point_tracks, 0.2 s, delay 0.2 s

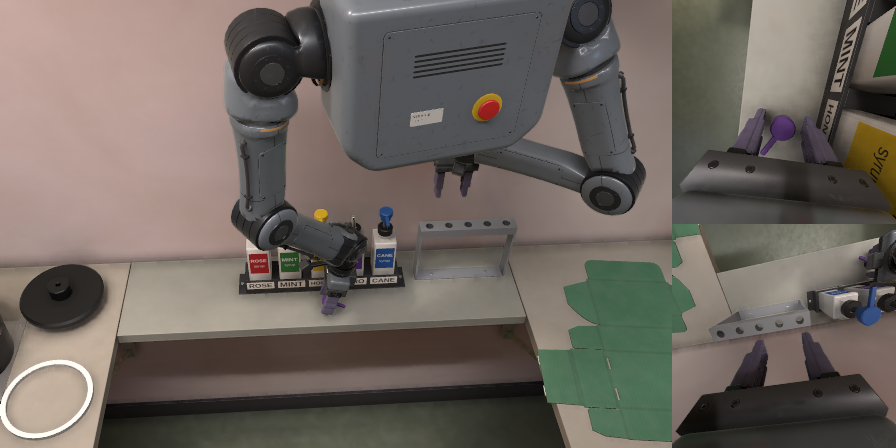R 265 -80 1561, -1 72 70, -100 4 -5, 50. L -22 190 1684, -25 70 67, -7 -70 71, 50. Base. Camera 1336, 1 -71 -70
0: (456.7, 147.2, 1.477)
1: (464.6, 187.9, 1.563)
2: (434.9, 189.2, 1.559)
10: (338.1, 267.6, 1.604)
11: (325.2, 288.4, 1.709)
12: (326.8, 310.4, 1.659)
base: (0.000, 0.000, 0.000)

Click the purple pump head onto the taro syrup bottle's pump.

0: (456.6, 147.4, 1.477)
1: (464.6, 188.0, 1.563)
2: (434.8, 189.2, 1.559)
10: (338.0, 267.7, 1.604)
11: (325.7, 296.3, 1.691)
12: (326.1, 302.5, 1.677)
